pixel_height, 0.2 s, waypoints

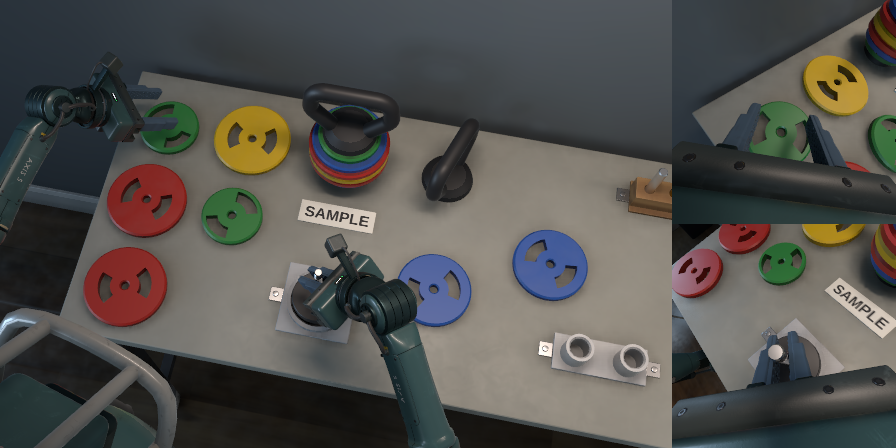R -26 1243 434, -52 73 45, 66 1 75, 12. L -288 1268 750, 67 65 37, 48 0 -87, 56. Base. Camera 1335, 1 92 39, 100 -1 0

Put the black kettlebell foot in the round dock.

R311280084500500500489 L160107068 B500500500
